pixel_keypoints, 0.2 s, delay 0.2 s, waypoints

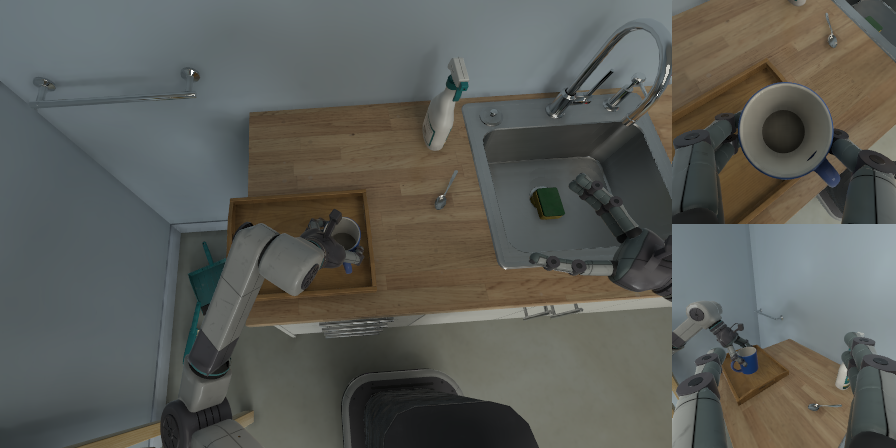R 347 -4 567, -81 -51 29, 58 -78 23, 126, tips 0 -75 146, 12 74 147, -12 74 147. L 10 33 795, 34 -14 93, 83 51 -22, 70, tips 0 45 145, 12 -42 147, -12 -42 147. Camera 1816, -1 -36 -93

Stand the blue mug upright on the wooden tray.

R805558501 L444528537480519539450499529t500471494i500524496m500524496
